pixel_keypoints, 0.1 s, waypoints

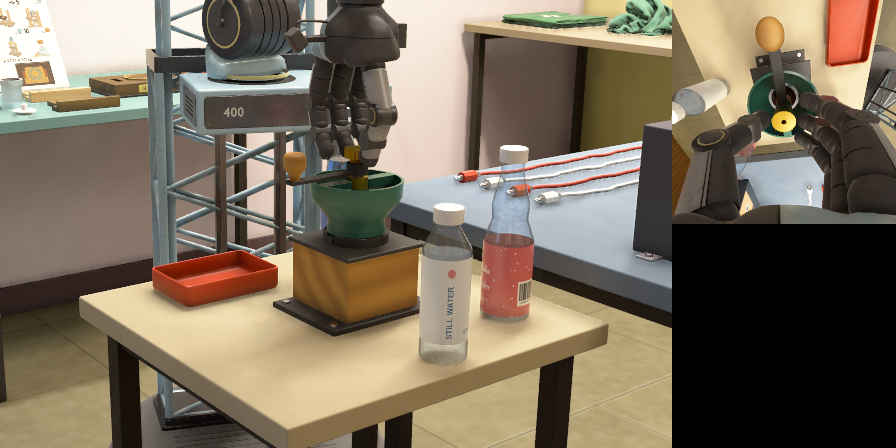R 27 -103 1394, -1 96 28, -45 -25 86, 36, tips 0 -31 176, 30 28 178, 0 28 178, -30 27 178. Camera 1318, 1 -96 -27

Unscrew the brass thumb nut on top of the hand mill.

R522238500527382507513375493t500507500i500496500m500497500r500496500
